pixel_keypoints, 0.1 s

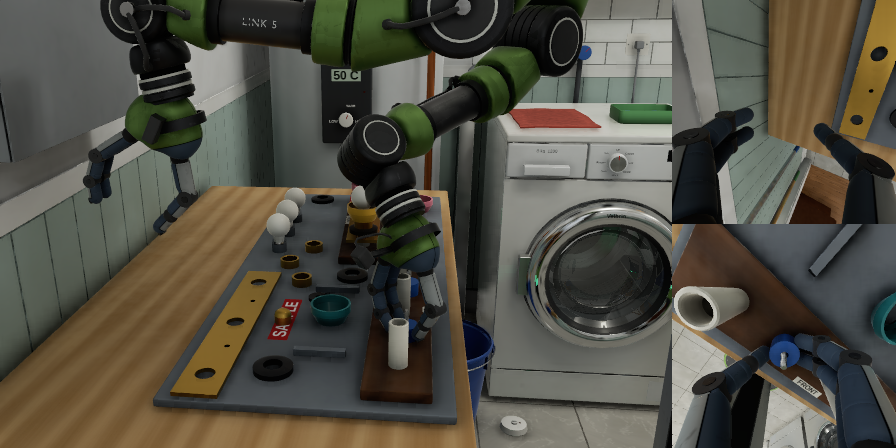R 94 133 896, 1 94 33, -64 -25 73, 25, tips 0 -22 145, 12 20 146, -12 20 146. L -251 -23 827, -45 81 37, 88 48 2, 66, tips 0 42 146, 12 -41 147, -12 -41 147. Base. Camera 470, -1 -94 -33

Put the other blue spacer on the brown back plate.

R571523500582657499556639502t500498500i500503500m500503500 L332357496333509499276454519t500501500i500499500m500499500 B500500500
